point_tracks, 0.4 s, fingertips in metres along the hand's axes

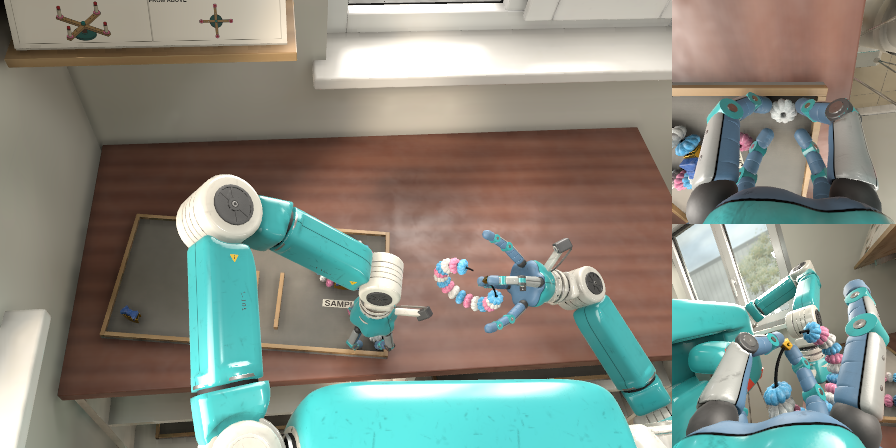R 250 93 991, -87 -11 -48, -49 15 86, 6, tips 0 -9 123, 76 0 122, 0 10 123, -76 0 122. L 64 210 1149, -4 56 83, 66 64 -40, 36, tips 0 24 123, 26 0 123, 0 -25 123, -26 0 123. Base. Camera 1080, 4 -57 -82
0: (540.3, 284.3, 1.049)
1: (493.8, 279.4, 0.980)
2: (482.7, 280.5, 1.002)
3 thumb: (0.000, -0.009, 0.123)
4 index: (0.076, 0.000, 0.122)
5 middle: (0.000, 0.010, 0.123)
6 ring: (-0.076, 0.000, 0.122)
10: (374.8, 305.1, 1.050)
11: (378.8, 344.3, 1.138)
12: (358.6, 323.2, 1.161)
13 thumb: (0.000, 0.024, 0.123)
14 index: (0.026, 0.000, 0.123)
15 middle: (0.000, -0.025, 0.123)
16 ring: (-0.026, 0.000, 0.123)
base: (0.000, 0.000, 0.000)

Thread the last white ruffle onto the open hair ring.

0: (540.3, 284.3, 1.049)
1: (492.5, 279.5, 0.983)
2: (483.9, 280.3, 1.000)
3 thumb: (0.000, -0.003, 0.119)
4 index: (0.075, 0.000, 0.122)
5 middle: (0.000, 0.001, 0.118)
6 ring: (-0.075, 0.000, 0.122)
10: (369.5, 304.8, 1.049)
11: (370.9, 340.9, 1.140)
12: (356.5, 325.8, 1.156)
13 thumb: (0.000, 0.018, 0.121)
14 index: (0.017, 0.000, 0.120)
15 middle: (0.000, -0.016, 0.120)
16 ring: (-0.017, 0.000, 0.120)
